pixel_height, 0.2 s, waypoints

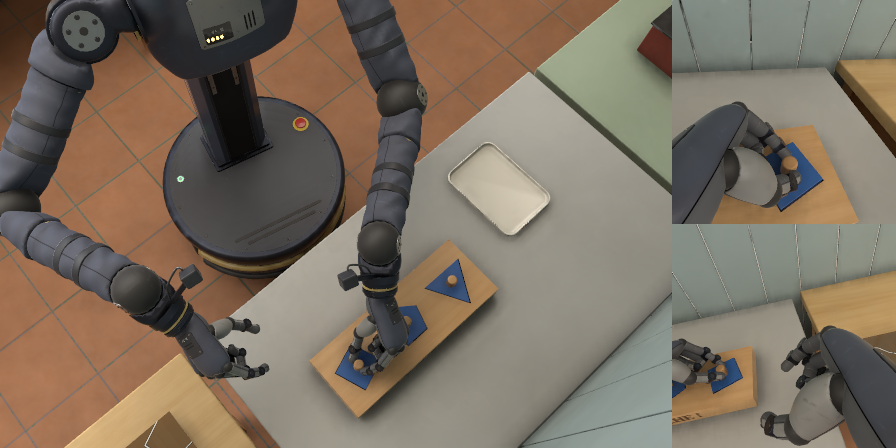R -128 1111 216, 68 71 18, 25 0 -97, 32, tips 15 14 124, 15 79 126, 6 44 74, -10 40 66, -22 39 60. L 44 1198 208, -48 74 -47, -70 0 72, 5, tips 15 -33 124, 15 -61 125, 7 -45 63, -10 -42 56, -22 -42 51. Base. Camera 1254, 0 93 36, 100 0 0

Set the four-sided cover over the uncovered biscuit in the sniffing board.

R256348143500500500499t500500500i500500500m500500500r500500500l500500500 L360362058500500500501t500502500i500498500m500500500r500500500l500500500 B500500500
